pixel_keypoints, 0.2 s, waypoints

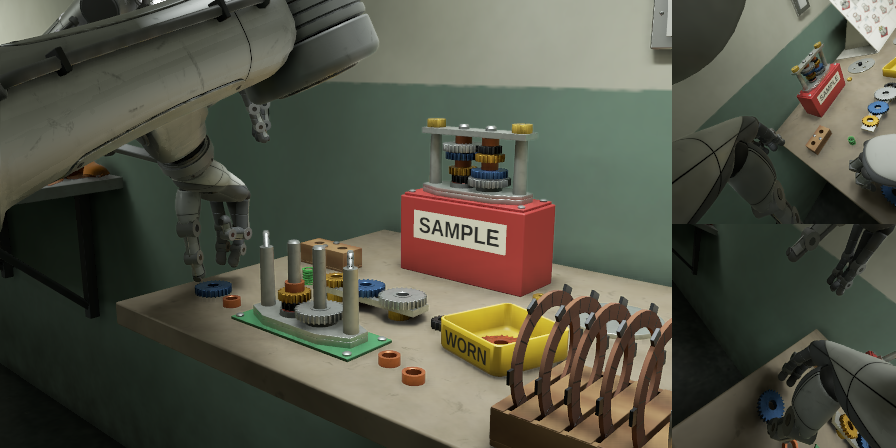R -159 48 958, 1 97 22, 42 -21 88, 54, tips 13 16 134, 26 86 135, 7 86 136, -11 43 71. L -164 -126 1058, 1 97 22, -92 10 -38, 104, tips 9 10 133, 25 -112 135, 6 -113 135, -11 -113 131. Camera 303, -1 -97 -23

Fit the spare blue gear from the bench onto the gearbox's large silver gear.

R370432501358581499392557503t500500500i500500500m500500500r500500500 L380237500341370500426363500
